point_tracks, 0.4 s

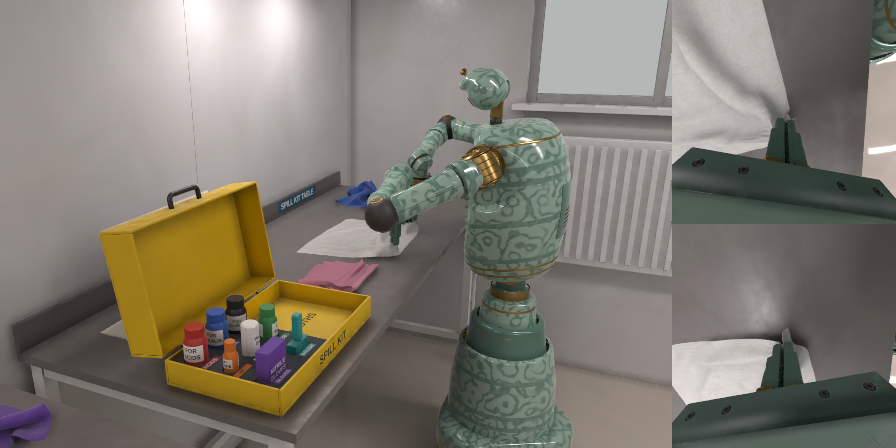R 289 -27 2168, -7 94 33, 90 20 -40, 3. L 191 55 1892, -2 95 30, 65 25 -72, 2. Base. Camera 667, -1 -96 -30
0: (416.2, 184.8, 2.128)
1: (409.6, 215.2, 2.172)
2: (415.4, 216.4, 2.163)
10: (395.8, 204.3, 1.855)
11: (396.3, 240.8, 1.884)
12: (391.4, 238.9, 1.899)
base: (0.000, 0.000, 0.000)

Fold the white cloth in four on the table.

0: (423.1, 188.7, 2.121)
1: (418.7, 219.7, 2.161)
2: (424.2, 220.5, 2.153)
10: (404.8, 210.5, 1.848)
11: (407.3, 247.2, 1.873)
12: (402.6, 245.8, 1.888)
